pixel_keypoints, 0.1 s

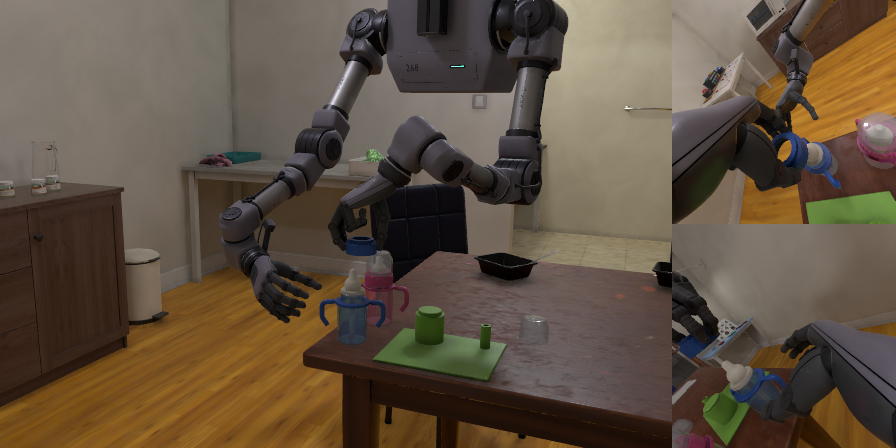R -55 134 1285, 91 38 -17, -26 18 -95, 80, tips 15 0 124, 25 94 125, 5 95 125, -15 94 122, -38 94 107. L 48 36 1232, 0 98 18, 98 4 -18, 49, tips 14 -14 124, 23 -78 125, 5 -79 125, -12 -42 56, -28 -39 51. Base. Camera 475, 0 -98 -19

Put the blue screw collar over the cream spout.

R418564500478590498464610502t500499500i500500500m500500500r500500500l500501500 L518446512531540511503537514t504462489i498520496m500519495r500500500l500500501 B500500500
